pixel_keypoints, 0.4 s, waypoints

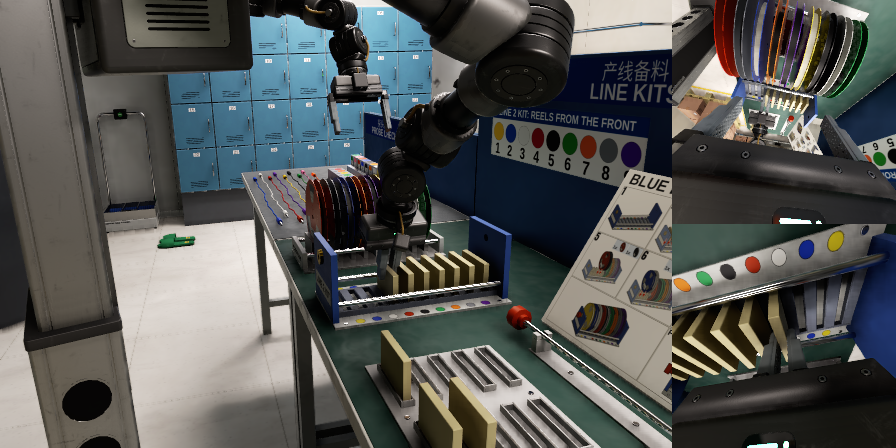R 95 88 972, -6 81 58, -97 10 -23, 10. L 61 -222 1191, 15 96 -22, 97 -10 23, 110. Base. Camera 413, -3 -96 -28

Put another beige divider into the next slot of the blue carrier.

R557491499560567500539571497 L517284500 B500500500
